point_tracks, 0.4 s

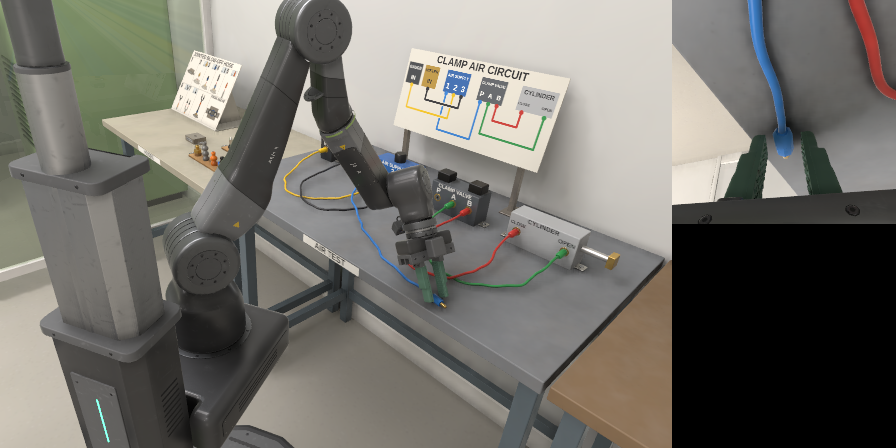R 202 141 973, 23 97 1, 86 -21 46, 28. Base. Camera 603, 4 -88 -48
0: (421.3, 235.0, 0.971)
1: (425.3, 295.9, 0.962)
2: (443.6, 289.4, 0.984)
base: (0.000, 0.000, 0.000)

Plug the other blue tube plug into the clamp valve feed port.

0: (421.1, 236.2, 0.972)
1: (430.6, 295.1, 0.970)
2: (438.2, 292.3, 0.979)
